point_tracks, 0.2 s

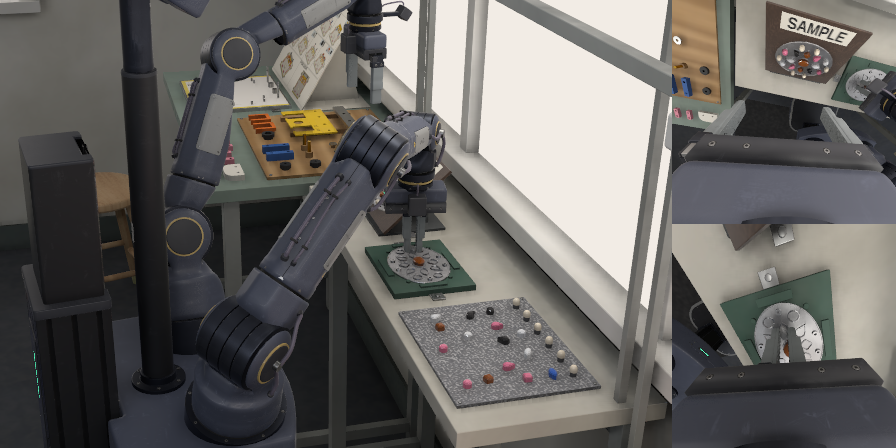R 144 39 1933, 0 91 41, 100 -2 5, 10. L 55 -269 2060, -1 91 41, 37 38 -85, 110. Base. Camera 857, 1 -91 -41
0: (414.2, 184.0, 1.884)
1: (403.9, 243.9, 1.932)
2: (420.1, 243.6, 1.933)
10: (363.7, 28.2, 2.011)
11: (375.7, 97.0, 2.005)
12: (350.1, 79.3, 2.115)
base: (0.000, 0.000, 0.000)

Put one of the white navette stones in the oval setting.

0: (414.4, 183.9, 1.883)
1: (406.7, 243.8, 1.931)
2: (417.6, 243.6, 1.932)
10: (363.8, 28.2, 2.011)
11: (375.7, 97.0, 2.005)
12: (350.2, 79.2, 2.115)
